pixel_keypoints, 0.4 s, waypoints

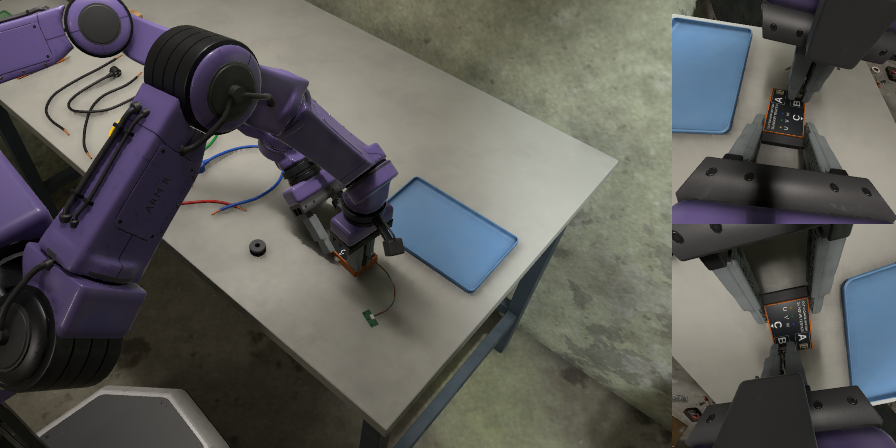R 39 61 1031, -2 64 77, 76 -49 43, 10. L 8 24 1077, 50 86 13, -75 50 -43, 54. Camera 1666, 2 -64 -77

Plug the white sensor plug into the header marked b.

R526485504512563500532542507 L471434502490534505517507501
